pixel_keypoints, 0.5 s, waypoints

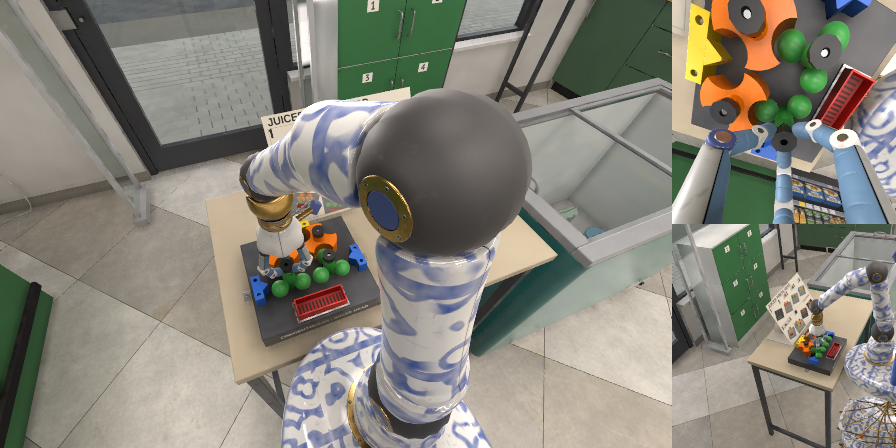R -105 86 658, 0 63 78, 24 75 -61, 22, tips 0 -18 145, 16 9 145, -18 10 145. Base. Head -21 51. Camera 693, 0 -63 -78

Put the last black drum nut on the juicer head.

R443513514450555505452570520t500516492i478490487m525487484
